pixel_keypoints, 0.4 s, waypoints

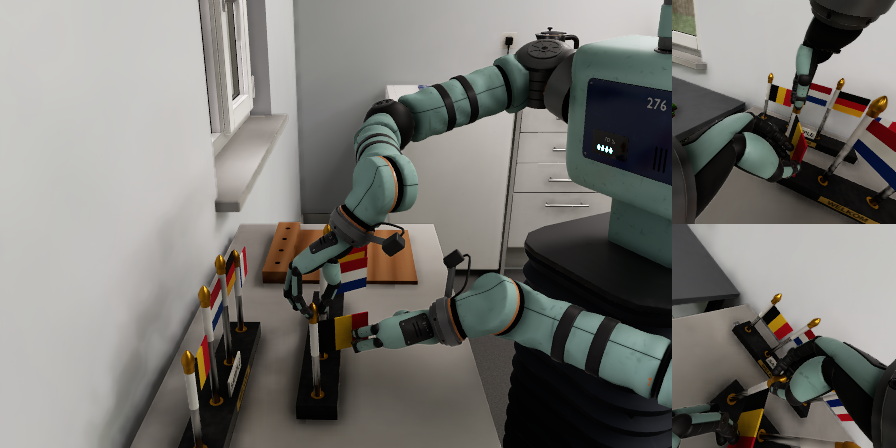R -30 119 815, 0 92 39, -99 4 -9, 7, tips 11 30 104, 21 48 104, 4 53 105. L 44 159 846, -50 23 84, 80 -24 54, 13, tips 12 -27 104, 18 -52 105, 4 -52 105. Base. Camera 589, -1 -92 -38

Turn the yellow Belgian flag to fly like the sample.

R475510494484620506472627496t510513495i498495498m500490495 L579650501539654503519667500t500500500m500500500 B500500500
